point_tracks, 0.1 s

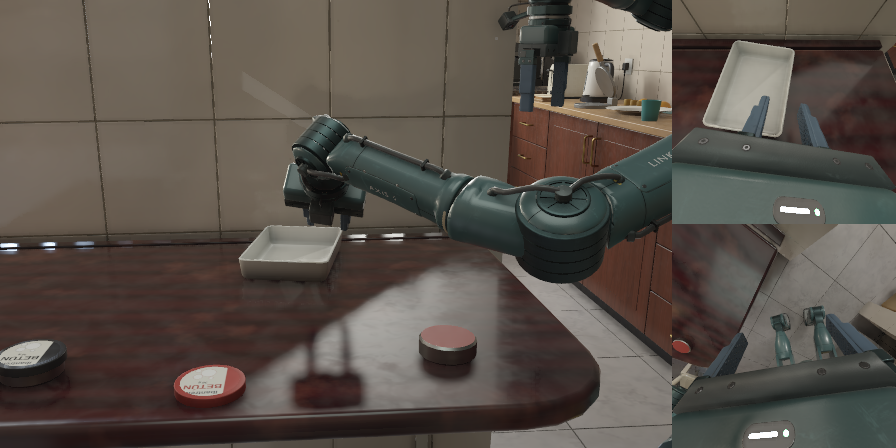R 345 -204 1088, 1 97 26, 66 -20 73, 110. L -12 -7 990, 2 41 91, 98 15 -9, 40. Camera 1165, -1 -97 -26
0: (547.5, 25.6, 1.056)
1: (524.4, 103.3, 1.040)
2: (557.8, 98.4, 1.135)
10: (324.8, 181.0, 0.881)
11: (346.8, 221.3, 0.987)
12: (307.7, 215.2, 0.993)

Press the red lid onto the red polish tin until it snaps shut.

0: (547.6, 25.6, 1.056)
1: (524.6, 103.3, 1.040)
2: (557.9, 98.4, 1.135)
10: (324.5, 181.3, 0.884)
11: (346.2, 221.3, 0.991)
12: (307.1, 215.3, 0.996)
